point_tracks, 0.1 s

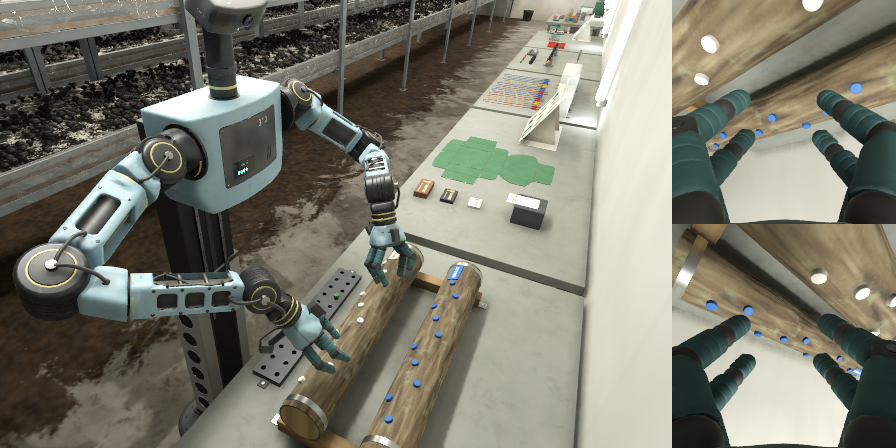R -7 255 867, 58 64 51, -28 -43 86, 51, tips 18 -33 131, 19 34 131, -19 33 131, -19 -33 131. L 141 129 1068, 16 98 14, 90 -20 39, 50, tips 19 33 131, 19 -34 131, -19 -33 131, -19 33 131. Base. Camera 898, 3 -83 -55
0: (293.8, 318.5, 0.806)
1: (336.3, 362.1, 0.836)
2: (326.8, 338.1, 0.897)
3: (0.018, -0.033, 0.131)
4: (0.019, 0.034, 0.131)
5: (-0.019, 0.033, 0.131)
6: (-0.019, -0.033, 0.131)
10: (384.7, 227.9, 1.051)
11: (403.4, 271.5, 1.082)
12: (379.6, 278.6, 1.054)
13: (0.019, 0.033, 0.131)
14: (0.019, -0.034, 0.131)
15: (-0.019, -0.033, 0.131)
16: (-0.019, 0.033, 0.131)
base: (0.000, 0.000, 0.000)

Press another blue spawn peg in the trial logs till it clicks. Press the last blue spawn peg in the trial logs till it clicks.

0: (276.3, 305.4, 0.847)
1: (315.2, 347.4, 0.883)
2: (307.1, 324.5, 0.942)
10: (364.7, 219.2, 1.104)
11: (382.7, 261.8, 1.130)
12: (358.8, 267.4, 1.106)
13: (0.018, 0.033, 0.131)
